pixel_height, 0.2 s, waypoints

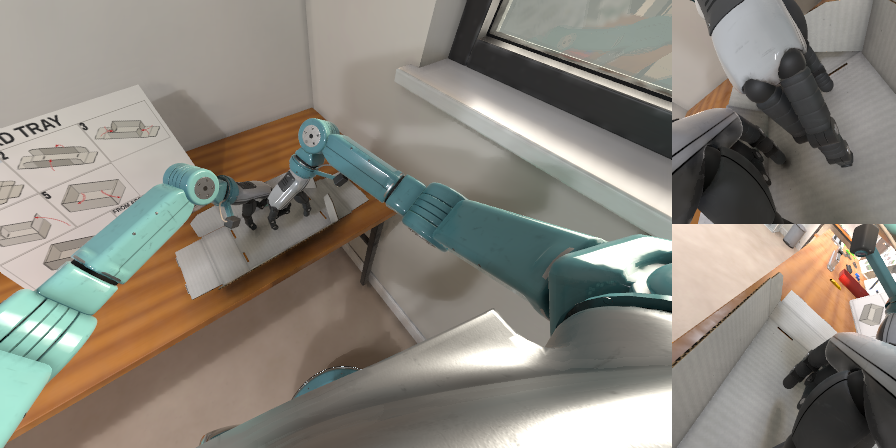R -115 498 364, 0 100 -1, -86 0 -51, 48, tips 15 4 124, 15 90 125, 6 44 74. L -189 511 388, 0 100 0, -58 0 -81, 47, tips 15 -5 124, 15 -90 125, 6 -43 74. Base. Camera 528, 0 82 57, 100 0 0

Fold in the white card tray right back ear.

R290221018500500500501t500500500i500500500m500500500 L265218000500500500485t500488500i501504500m500500500 B500500500
